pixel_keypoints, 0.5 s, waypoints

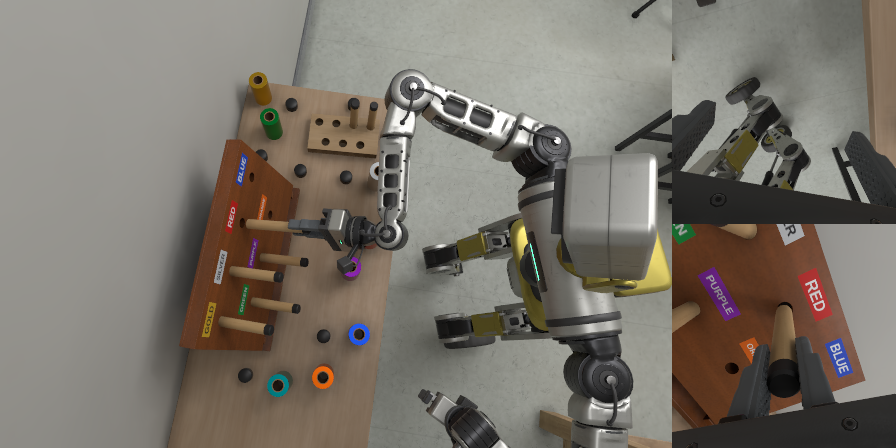R -85 8 968, -94 -7 33, -27 -45 -85, 21. L 240 409 978, 0 23 97, -81 -57 14, 110. Base. Camera 1228, 0 -23 -97

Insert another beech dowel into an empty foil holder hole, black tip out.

R500508510451506505447498515 L623794499583750499633806500
